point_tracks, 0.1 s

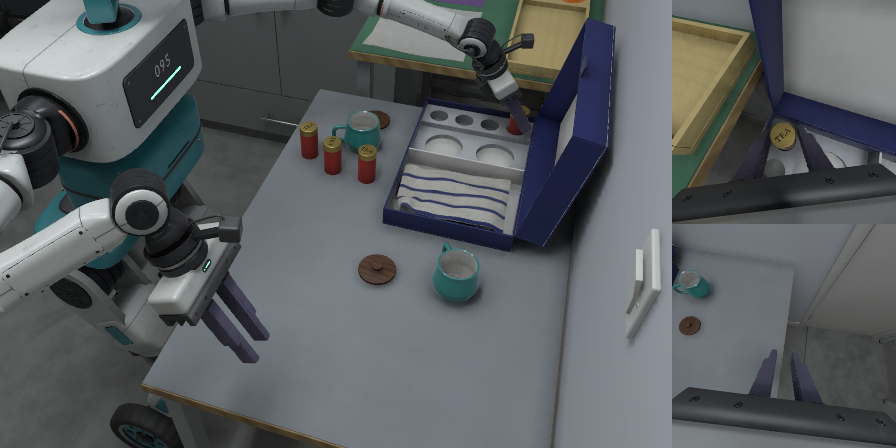R -112 160 854, 41 72 56, -31 69 -65, 26. L 420 -240 1451, 53 52 67, 17 71 -68, 49. Base. Camera 945, -1 -69 -72
0: (204.6, 283.2, 0.786)
1: (258.4, 328.9, 0.869)
2: (244.8, 356.6, 0.839)
10: (500.5, 82.8, 1.370)
11: (524.6, 127.0, 1.427)
12: (513.4, 108.9, 1.474)
base: (0.000, 0.000, 0.000)

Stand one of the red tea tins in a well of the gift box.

0: (204.6, 283.0, 0.786)
1: (258.4, 328.8, 0.868)
2: (244.8, 356.5, 0.839)
10: (500.5, 81.5, 1.368)
11: (524.9, 125.9, 1.425)
12: (513.4, 107.6, 1.473)
